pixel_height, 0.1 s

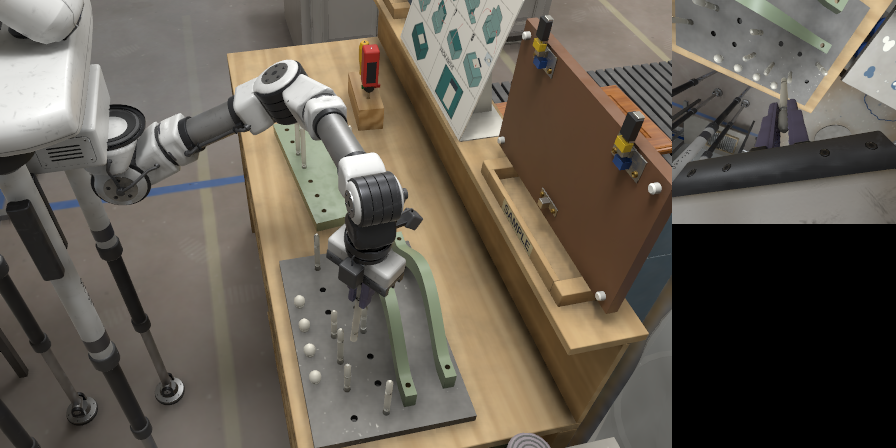R 38 793 602, -6 100 4, 77 7 -63, 11. Camera 1079, 0 72 69, 100 0 0

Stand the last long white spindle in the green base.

R353263301499500500489
